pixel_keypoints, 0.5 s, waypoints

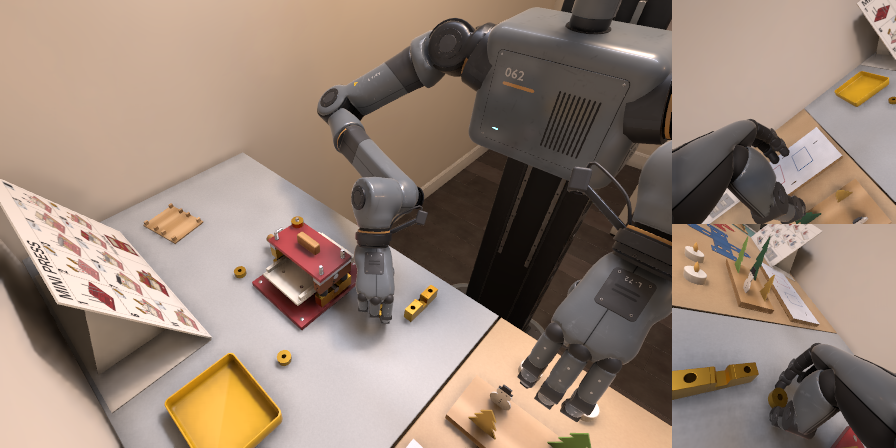R 84 166 770, 3 73 68, -7 68 -73, 10, tips 16 28 123, 25 64 125, 6 44 66, -13 41 59. L 237 148 434, 3 73 68, 71 -49 50, 58, tips 17 -10 124, 27 -84 125, 6 -84 124, -16 -85 121. Base. Camera 666, -3 -73 -68

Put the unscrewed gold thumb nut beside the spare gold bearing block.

R545567503542616505542639500t500499500i500500500m500500500r500500500 L763600500731665502699740497t500500500i500500500m500501500r500500500 B500500500
